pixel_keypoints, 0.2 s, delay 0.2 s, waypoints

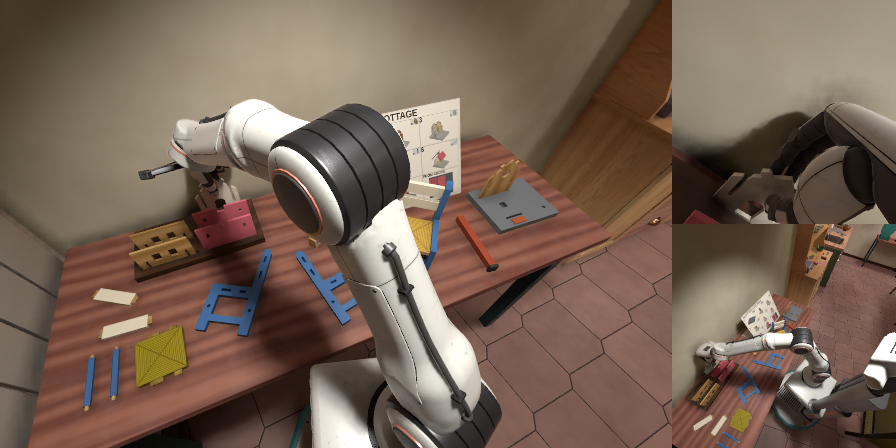R -348 -112 842, -6 52 85, -39 -80 47, 22, tips 21 45 176, 34 88 178, 9 89 178, -14 57 94, -30 56 85. Base. Camera 726, 0 -63 -78

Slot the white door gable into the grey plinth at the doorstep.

R362395503378446505376434500t500503500i500497500m500495500r500500499l500500500
